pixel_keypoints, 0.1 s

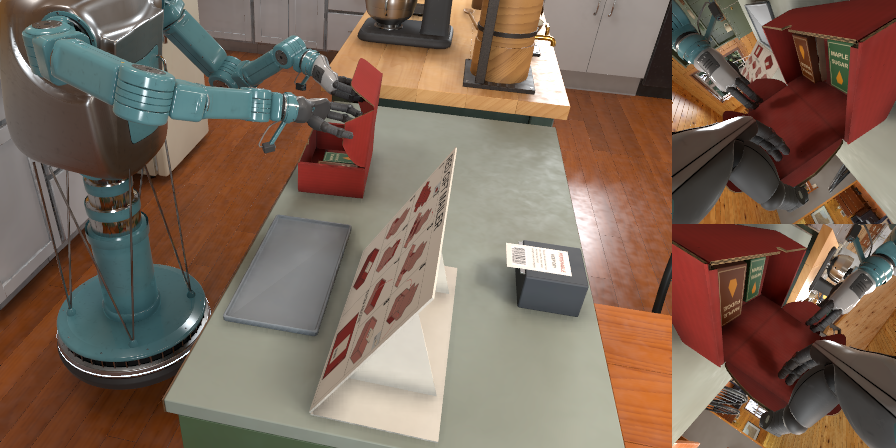R 38 -212 1330, 90 41 -13, 35 -51 78, 52, tips 15 11 124, 21 78 126, 4 78 125. L 69 -334 1515, 96 20 20, -5 -56 83, 51, tips 16 -12 124, 21 -78 125, 4 -79 125. Base. Camera 739, 4 -83 -56

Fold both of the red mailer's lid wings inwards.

R468320518511354520519341508t501510499i500497499m500498499 L477290488522298483525311492t500491499i500503500m500502500 B500500500
